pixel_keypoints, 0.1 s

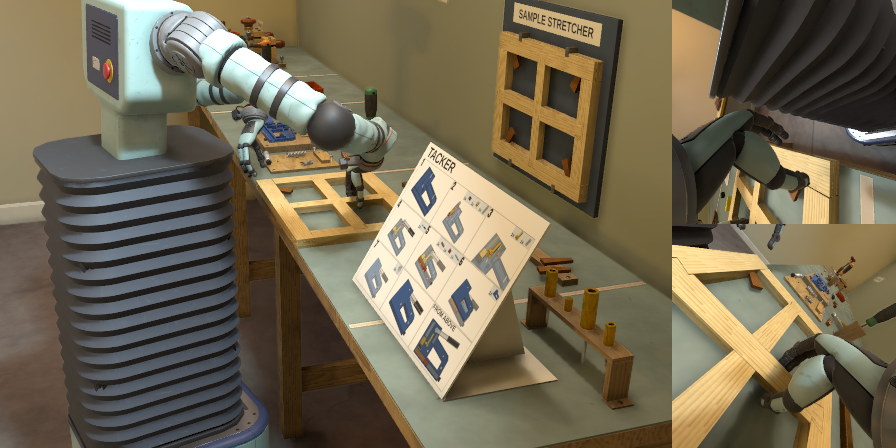R 46 -58 1945, 0 93 37, -31 -35 88, 44, tips 13 11 105, 17 67 105, 3 68 105. L -195 -138 2022, 30 91 29, 35 -39 85, 52, tips 13 -7 105, 18 -71 105, 3 -72 105. Base. Camera 693, 0 -93 -37

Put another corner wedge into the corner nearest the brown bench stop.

R519388499524468498514453501t500500500i500500500m500500500 L404347500427407501413424498t500500500i500500500m500500500 B500500500
